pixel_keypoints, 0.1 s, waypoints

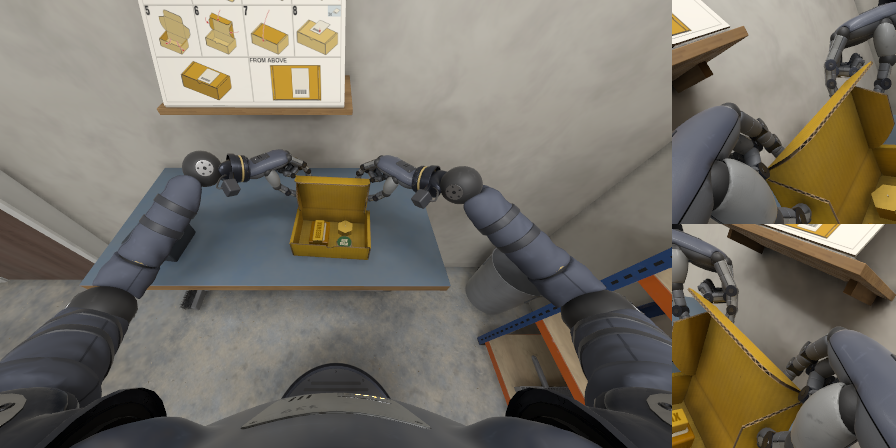R 76 -96 589, -53 33 78, -51 -86 1, 29, tips 15 16 125, 15 77 125, 6 44 74, -10 40 66, -21 39 59. L -93 -107 598, 55 40 73, -64 76 6, 28, tips 15 -16 124, 15 -76 125, 6 -43 74, -10 -40 66, -22 -39 60. Base. Head 0 52. Camera 1433, 0 -62 -79

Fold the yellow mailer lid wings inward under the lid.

R562411492532457494523437494t501501500i501499500m500500500l500500500 L428400497459449497469432495t501497500i501500500m500500500r500500500l500500500 B500500500 E504499
